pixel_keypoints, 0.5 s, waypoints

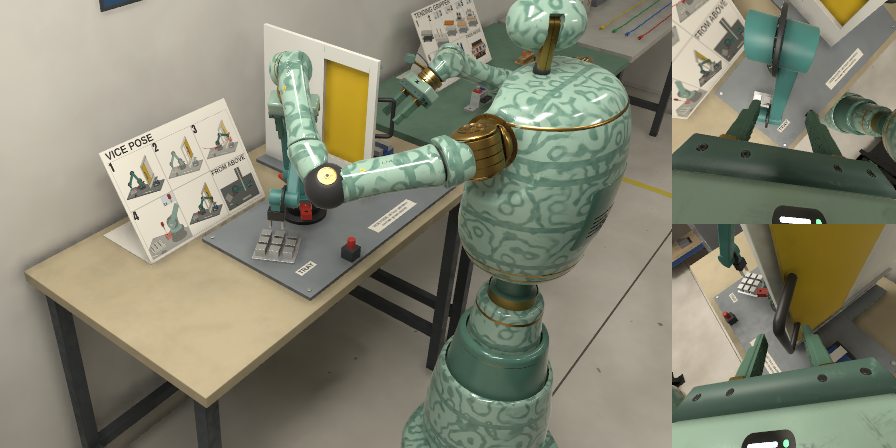R 153 -295 2011, -72 69 10, -40 -54 74, 48. L -93 -211 1760, 2 57 82, 99 12 -10, 63. Base. Camera 2013, 4 -82 -57

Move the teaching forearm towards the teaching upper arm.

R585294501555342510551337492 L455320510475375509442370509 B500500500
